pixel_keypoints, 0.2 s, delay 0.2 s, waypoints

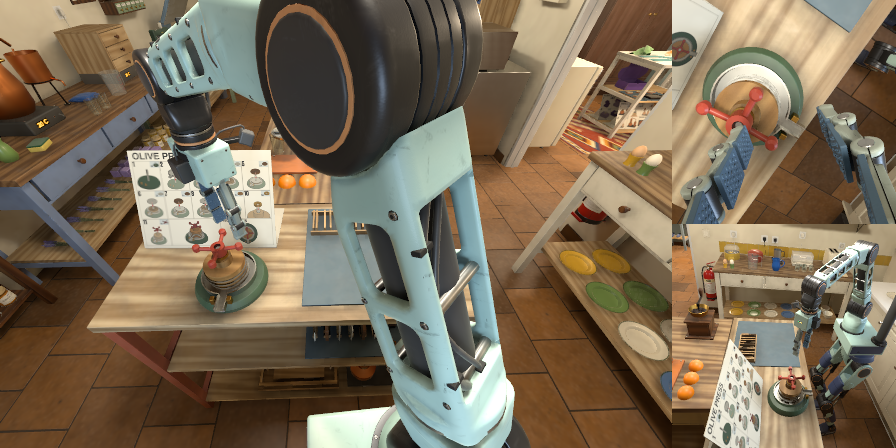R -228 -6 565, 0 71 70, 76 46 -46, 62. Base. Camera 658, 0 -72 -70

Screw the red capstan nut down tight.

done
